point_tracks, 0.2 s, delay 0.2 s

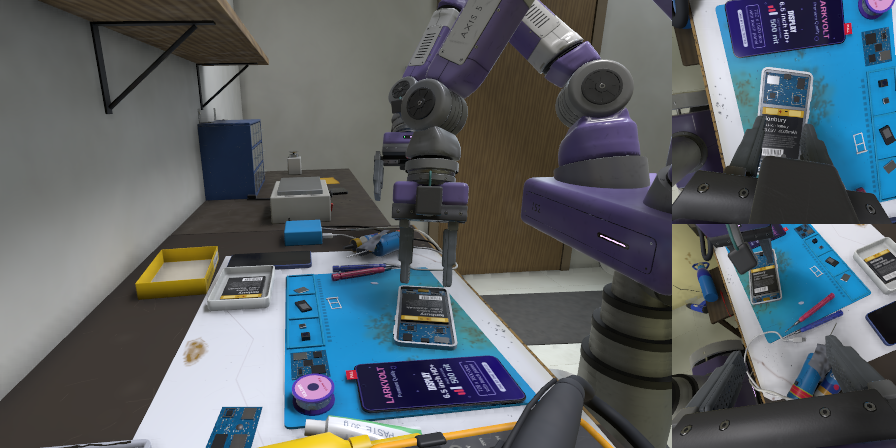R 130 -59 764, -11 90 -42, -98 -3 19, 94. L 120 69 551, -6 100 -4, -97 -5 24, 44. Camera 284, -2 -96 -28
0: (407.3, 138.8, 0.815)
1: (436.7, 191.9, 0.754)
2: (374.4, 191.0, 0.775)
10: (429.6, 185.2, 0.556)
11: (401.1, 272.6, 0.559)
12: (449.6, 276.3, 0.543)

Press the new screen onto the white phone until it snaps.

0: (407.3, 139.0, 0.815)
1: (436.7, 192.2, 0.754)
2: (374.4, 191.2, 0.775)
10: (441.2, 178.2, 0.486)
11: (390.6, 267.2, 0.533)
12: (469.6, 288.3, 0.467)
